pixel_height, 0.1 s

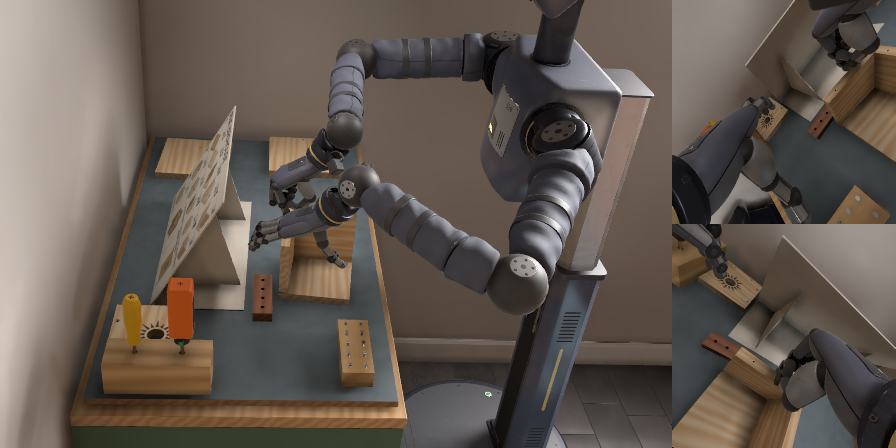R -30 912 1395, 1 100 -1, -100 1 -2, 0, tips 25 44 84, 17 48 125, 6 44 76, -10 39 71, -23 38 63. L -1 885 1210, 0 100 0, 94 0 -35, 96, tips 15 36 106, 22 -130 107, 4 -130 108, -12 -131 104, -31 -125 83. Base. Camera 1093, 4 55 83, 100 -8 0

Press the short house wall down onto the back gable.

R288215181500497502501t498501497i500500500m500500499r500500495l501500498 L299257208t499499501i500500500m500501501r500500500l500500500 B500500500
